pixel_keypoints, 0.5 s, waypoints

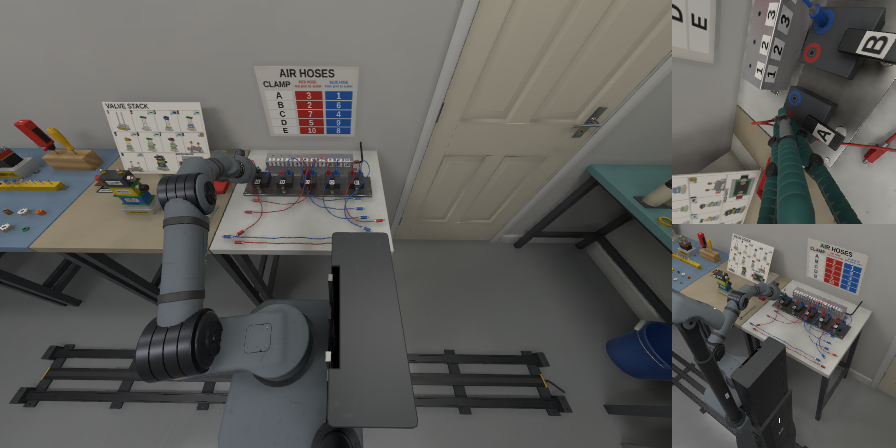R -349 -227 978, 1 -18 98, 86 50 8, 15. Base. Head -89 52. Camera 1547, 0 -62 -79

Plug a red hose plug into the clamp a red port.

R408419500414416499424425500 B500500500 E501500
